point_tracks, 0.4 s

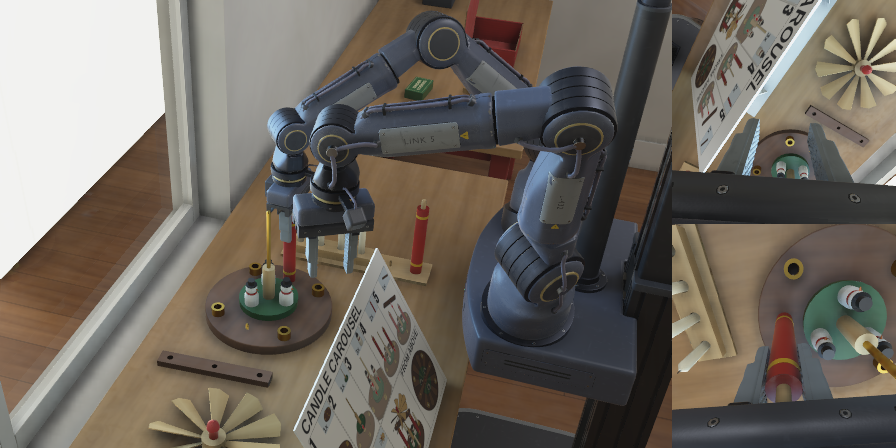R -91 14 1669, -3 82 57, -36 53 -77, 24. L -8 63 1280, -5 82 57, -97 10 -21, 44. Base. Camera 1873, 4 -82 -57
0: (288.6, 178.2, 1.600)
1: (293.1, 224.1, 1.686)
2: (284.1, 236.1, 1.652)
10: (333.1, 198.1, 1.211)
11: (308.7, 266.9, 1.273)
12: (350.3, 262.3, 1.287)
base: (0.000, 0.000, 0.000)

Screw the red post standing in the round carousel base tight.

0: (288.4, 178.3, 1.600)
1: (294.3, 222.3, 1.691)
2: (282.6, 237.6, 1.648)
10: (332.9, 198.3, 1.211)
11: (308.5, 267.1, 1.273)
12: (350.1, 262.5, 1.287)
